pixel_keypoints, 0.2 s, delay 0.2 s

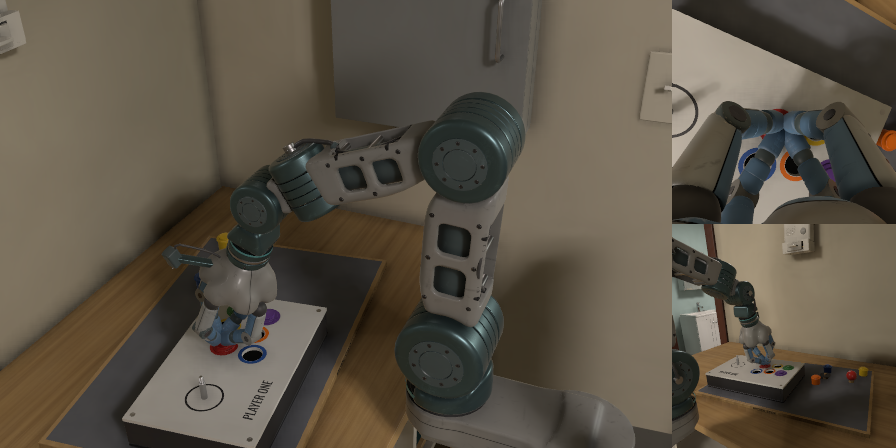R -168 159 1166, -30 73 61, 62 -34 71, 3, tips 0 -12 156, 11 0 156, 0 10 155, -9 0 154. Base. Camera 821, -4 -86 -51

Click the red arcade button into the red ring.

R402577501377668498391655502t500495501i504500500m500506501r492500502 B500500500
